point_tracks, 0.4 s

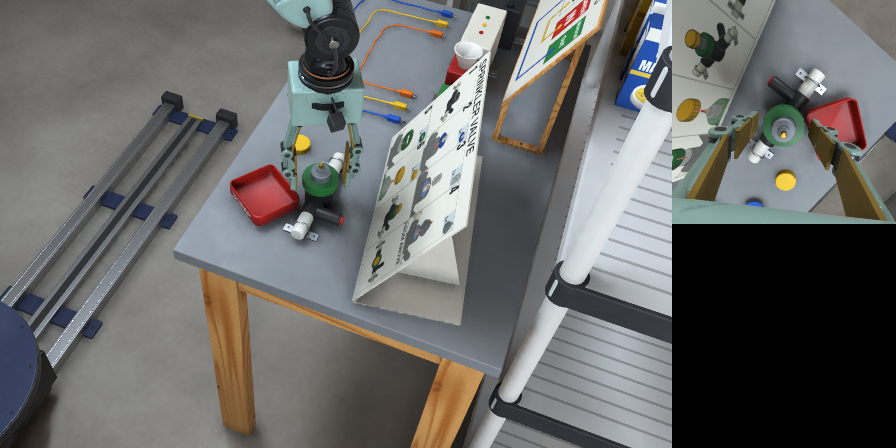R -29 -93 1371, -5 63 78, -99 6 -12, 88. Camera 1083, 6 -63 -78
0: (321.9, 127.1, 1.278)
1: (347.9, 172.0, 1.378)
2: (290.5, 175.3, 1.365)

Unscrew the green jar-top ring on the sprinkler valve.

0: (321.9, 127.2, 1.278)
1: (338.5, 172.6, 1.376)
2: (300.0, 174.8, 1.367)
